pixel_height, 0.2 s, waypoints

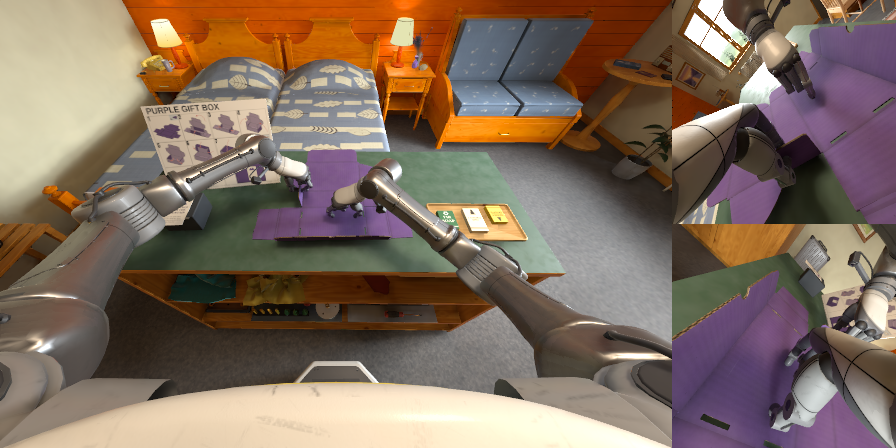R 27 614 502, 1 99 15, -100 0 7, 42, tips 12 11 131, 16 92 131, 7 47 80, -10 44 71. L -127 580 595, 4 98 19, -100 5 -4, 0, tips 18 -40 122, 20 -54 122, 7 -48 74, -11 -44 64. Base. Head 0 52. Camera 629, 0 80 61, 100 0 0

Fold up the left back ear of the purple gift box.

R343218000498500494506t500500500i503512501m500500500r500499500 L300191056505499500501t502483492i503514491m500500497r500499497 B500500500
